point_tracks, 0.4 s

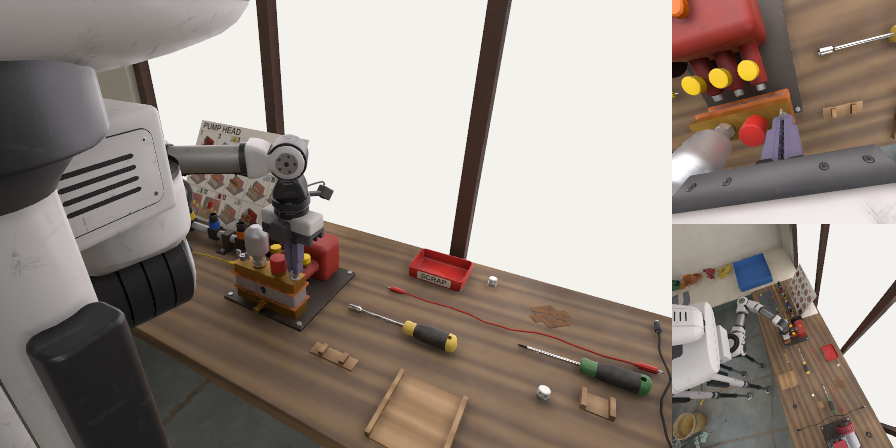R -81 83 788, 0 88 47, 85 25 -47, 3. Base. Camera 567, 0 -88 -47
0: (290.7, 210.5, 0.732)
1: (289.2, 263.3, 0.794)
2: (298.7, 266.8, 0.783)
base: (0.000, 0.000, 0.000)

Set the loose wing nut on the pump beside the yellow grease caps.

0: (292.9, 196.7, 0.730)
1: (292.0, 250.9, 0.792)
2: (300.2, 253.8, 0.782)
